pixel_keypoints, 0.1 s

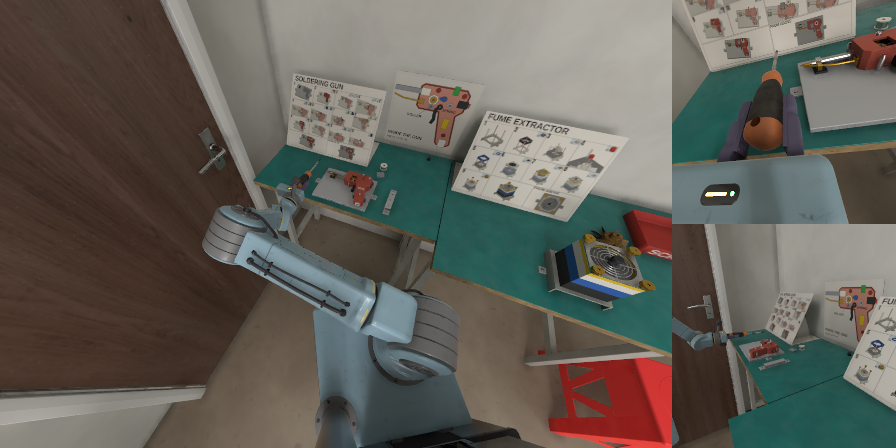R -121 -159 879, 40 -72 57, 92 33 -23, 33. Head -9 55. Camera 688, 0 -57 -82

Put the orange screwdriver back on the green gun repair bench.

R451467541464437534468439543
